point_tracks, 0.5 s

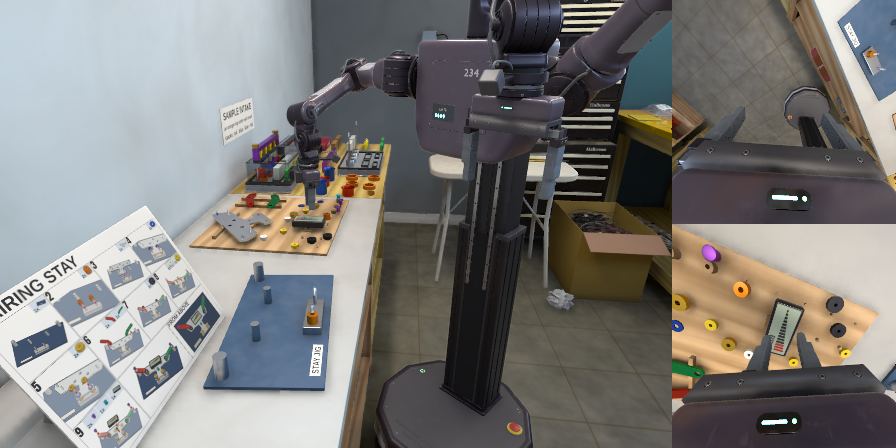R -83 -65 1414, 2 92 38, 27 36 -89, 36. L 248 -63 641, 2 92 39, -67 -28 69, 110. Base. Camera 1441, -2 -92 -39
0: (307.7, 166.6, 1.368)
1: (307.4, 200.1, 1.439)
2: (311.3, 205.6, 1.389)
10: (516.1, 94.7, 0.595)
11: (465.5, 171.0, 0.686)
12: (549.2, 189.6, 0.597)
base: (0.000, 0.000, 0.000)

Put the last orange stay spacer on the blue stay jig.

0: (322.3, 165.4, 1.447)
1: (320.9, 197.2, 1.517)
2: (326.1, 202.3, 1.468)
10: (516.6, 94.6, 0.595)
11: (465.8, 170.8, 0.686)
12: (549.5, 189.5, 0.597)
